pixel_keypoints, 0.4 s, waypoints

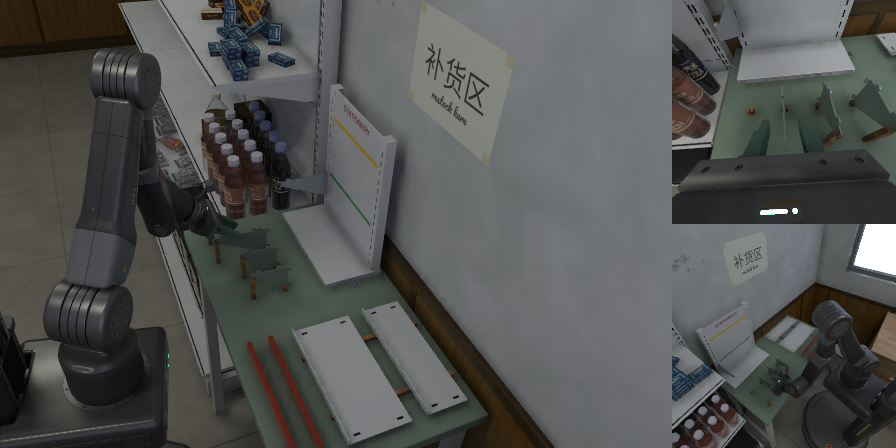R -260 17 1533, 66 35 67, 41 58 -70, 40. Base. Camera 1884, 6 -79 -62

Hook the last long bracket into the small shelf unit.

R368497518402511517408531517
